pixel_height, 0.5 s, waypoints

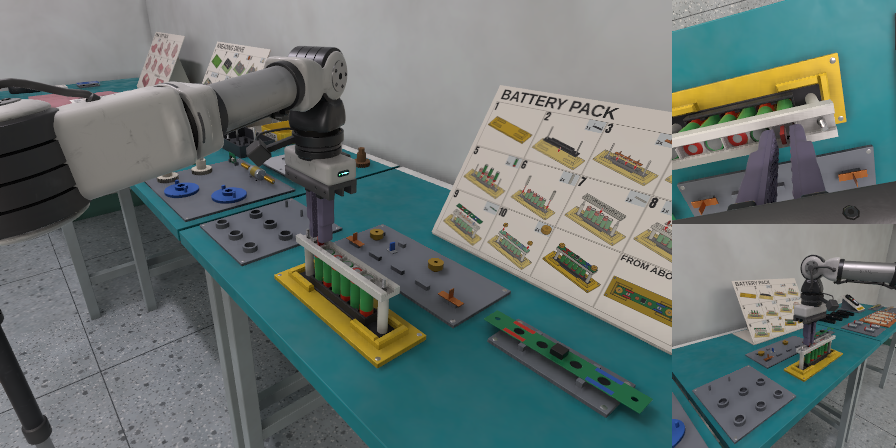R -26 310 596, 0 100 0, -59 0 80, 12. Base. Camera 409, -1 45 89, 100 1 0

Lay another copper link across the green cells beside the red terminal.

R328214112500549500504
